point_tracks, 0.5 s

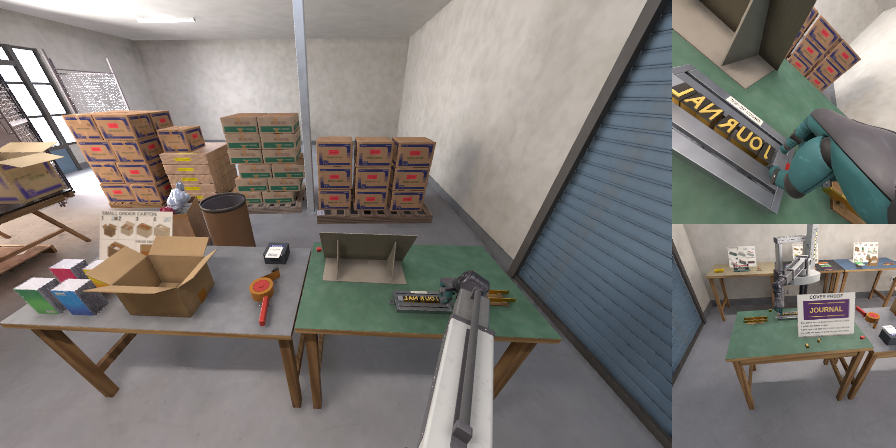R 451 312 945, 0 86 52, 5 -52 86, 4, tips 15 29 122, 15 64 122, 7 33 70, -8 29 65, -17 31 57. Base. Camera 786, 0 -86 -51
0: (449.3, 276.0, 0.883)
1: (442.9, 299.2, 0.935)
2: (440.8, 294.6, 0.956)
3: (0.015, 0.029, 0.122)
4: (0.015, 0.064, 0.122)
5: (0.007, 0.033, 0.070)
6: (-0.008, 0.029, 0.065)
7: (-0.017, 0.031, 0.057)
base: (0.000, 0.000, 0.000)

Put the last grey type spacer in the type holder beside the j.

0: (447.5, 275.9, 0.883)
1: (441.0, 298.7, 0.937)
2: (439.4, 294.9, 0.954)
3: (0.017, 0.044, 0.117)
4: (0.017, 0.051, 0.120)
5: (0.007, 0.032, 0.071)
6: (-0.008, 0.029, 0.063)
7: (-0.016, 0.030, 0.058)
